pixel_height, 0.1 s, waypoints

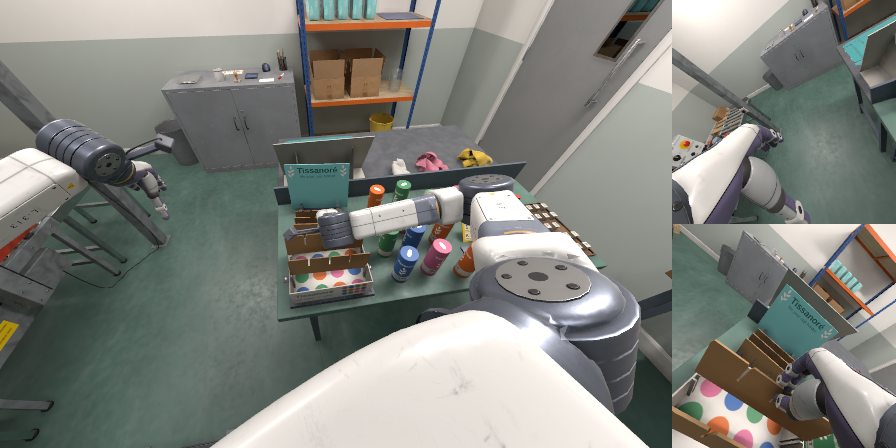R -34 555 429, -2 99 12, -15 -12 98, 0, tips 15 39 124, 24 53 125, 6 53 125, -10 43 56, -22 42 51. L -433 386 408, 0 100 0, 53 0 -85, 96, tips 15 12 123, 21 -106 124, 4 -106 125, -13 -107 122, -28 -104 102. Base. Camera 736, 0 76 65, 100 0 0

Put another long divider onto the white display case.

R324236176499500500500t502511496i499494498m500496498r500500500l501500500 L161199350 B500500500
